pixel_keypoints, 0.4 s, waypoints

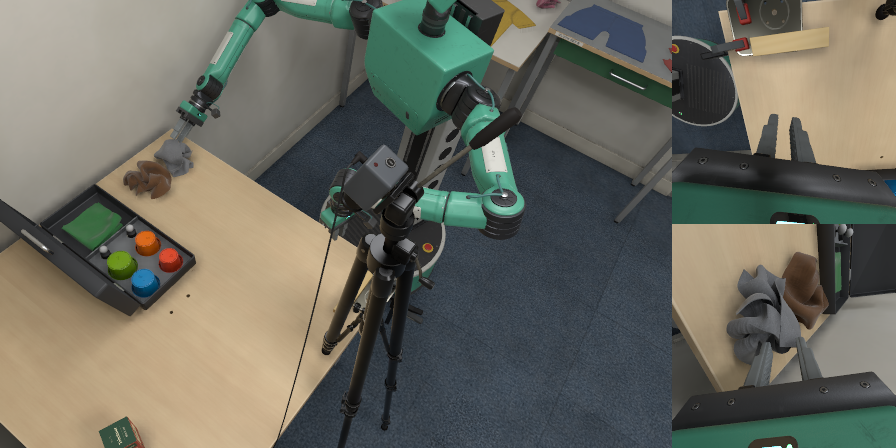R -556 -305 1811, -55 83 3, -24 -12 -96, 31. L 5 27 1453, -10 57 81, -76 48 -43, 16. Base. Camera 1418, 11 -58 -81

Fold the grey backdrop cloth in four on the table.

R355329492340376493333370493 L505475500496517500506508500 B500500500
